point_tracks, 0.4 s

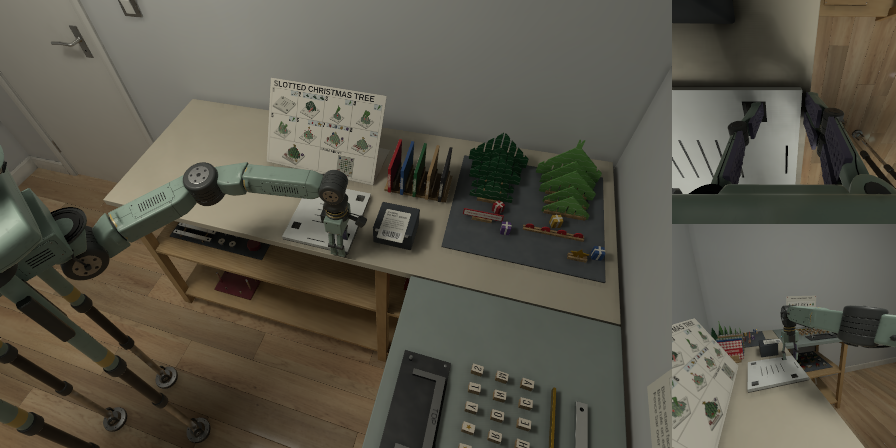R 16 58 1338, 9 63 77, -33 75 -58, 51. Base. Camera 1097, -9 -63 -77
0: (336.7, 216.8, 1.245)
1: (343.8, 233.1, 1.358)
2: (336.3, 251.0, 1.317)
base: (0.000, 0.000, 0.000)

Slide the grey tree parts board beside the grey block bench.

0: (335.5, 207.7, 1.216)
1: (341.7, 228.1, 1.322)
2: (336.3, 240.2, 1.295)
